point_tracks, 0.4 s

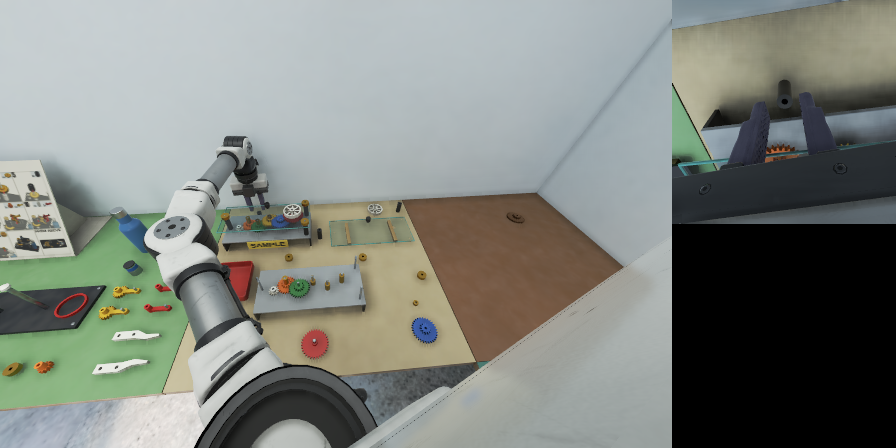R -284 -63 808, 0 71 71, 99 -12 12, 30. Base. Camera 593, 0 -71 -71
0: (247.0, 177.3, 0.723)
1: (249.2, 206.5, 0.805)
2: (263.3, 204.9, 0.811)
base: (0.000, 0.000, 0.000)

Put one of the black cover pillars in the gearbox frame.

0: (247.6, 179.4, 0.729)
1: (249.7, 208.1, 0.811)
2: (263.8, 206.6, 0.817)
